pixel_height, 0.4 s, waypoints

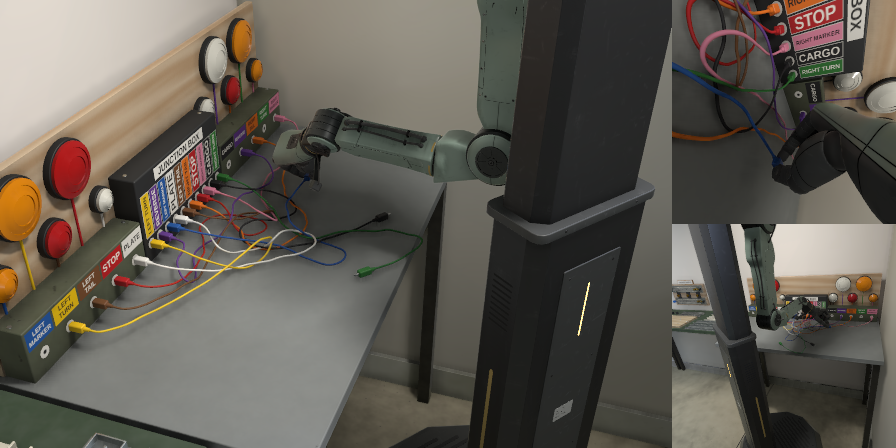R -74 829 1520, 28 76 58, -90 0 44, 0, tips 19 44 148, 22 71 150, 8 54 76, -13 51 68. Base. Camera 880, -1 54 84, 100 1 0

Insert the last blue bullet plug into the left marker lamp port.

R298172069500474500500t503517494i502482493m500499500r500499500 B500500500
